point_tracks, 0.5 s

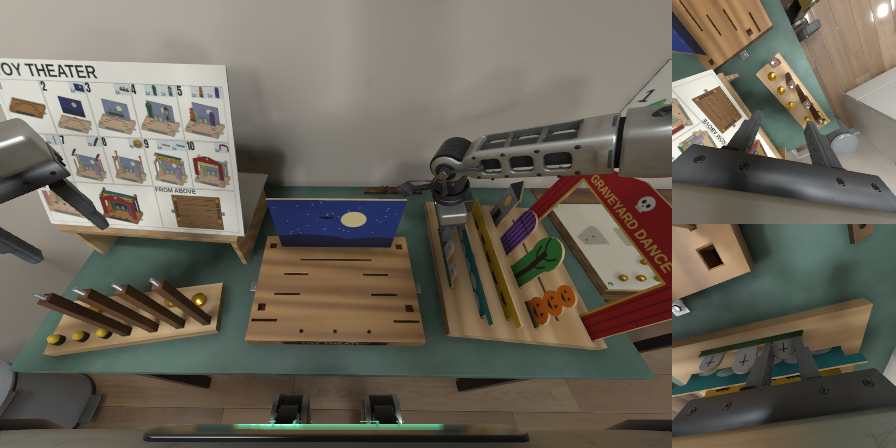R 260 15 593, 26 61 75, 9 -78 61, 29. L -330 13 301, 0 62 79, -71 56 -44, 60. Base. Head 0 52. Camera 531, 0 -61 -79
0: (447.7, 194.2, 0.503)
1: (445.6, 237.6, 0.578)
2: (441.9, 221.3, 0.607)
10: (-61.0, 150.0, 0.206)
11: (22.3, 253.8, 0.283)
12: (100.1, 215.9, 0.318)
base: (0.000, 0.000, 0.000)
head: (0.001, 0.909)

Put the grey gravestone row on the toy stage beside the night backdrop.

0: (461.3, 163.7, 0.439)
1: (455.5, 211.4, 0.523)
2: (453.3, 204.3, 0.535)
head: (0.001, 0.908)
